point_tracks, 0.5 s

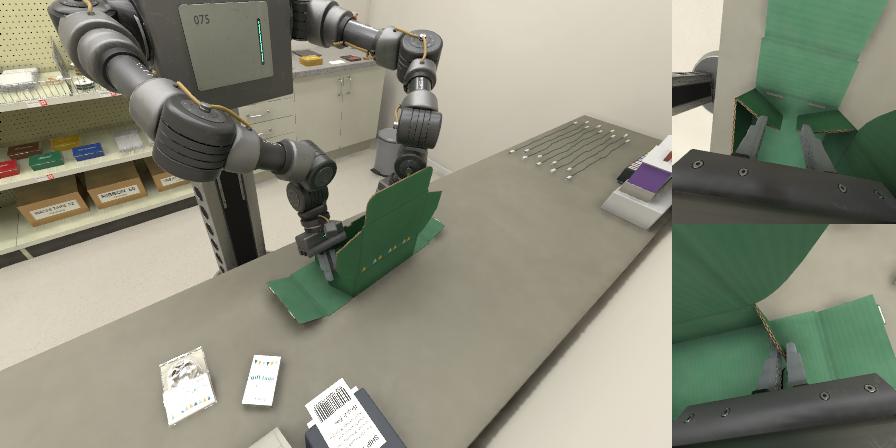R -10 122 738, 26 92 28, -76 37 -53, 9. L 147 -4 841, -12 69 72, 64 61 -47, 46. Camera 630, 4 -75 -66
0: (317.3, 227.6, 0.705)
1: (335.5, 270.0, 0.745)
2: (326.3, 275.4, 0.730)
10: (399.6, 188.5, 0.755)
11: (396.4, 228.8, 0.826)
12: (379.3, 214.4, 0.857)

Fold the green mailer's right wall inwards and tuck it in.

0: (310.4, 233.1, 0.690)
1: (331.6, 273.8, 0.735)
2: (325.4, 278.3, 0.726)
10: (398.1, 194.0, 0.767)
11: (395.3, 233.2, 0.838)
12: (378.4, 218.9, 0.869)
